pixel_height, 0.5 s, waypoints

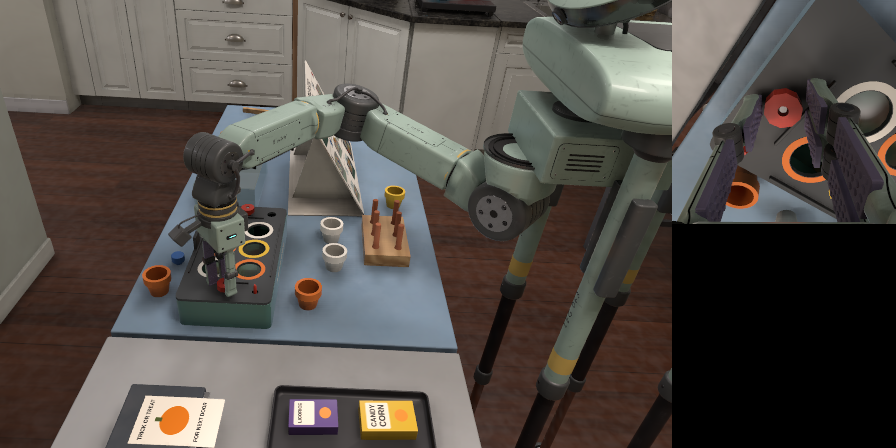R -171 619 730, 0 100 0, -61 0 79, 35. Base. Camera 710, 3 55 83, 100 -5 0

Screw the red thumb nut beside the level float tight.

R224279091500378500500
